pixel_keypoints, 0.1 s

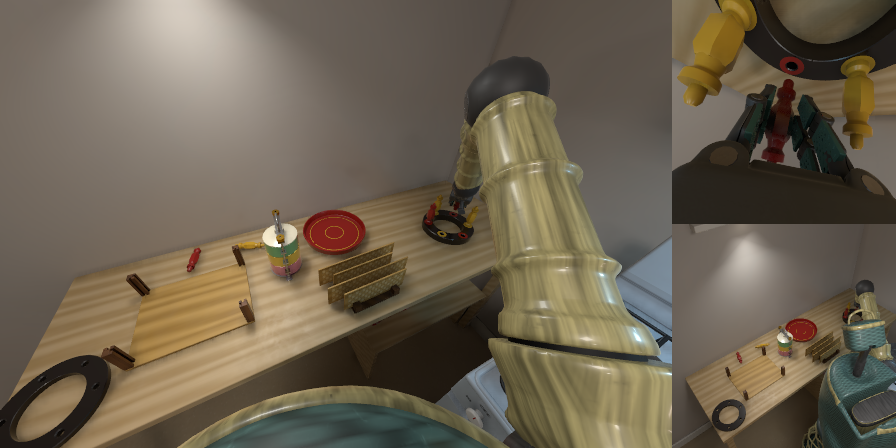R 561 -102 1027, 38 16 91, -85 -34 41, 31. Base. Head -8 40. Camera 699, 0 -76 -64

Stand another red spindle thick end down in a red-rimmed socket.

R623461510623472512615468506 B500500500
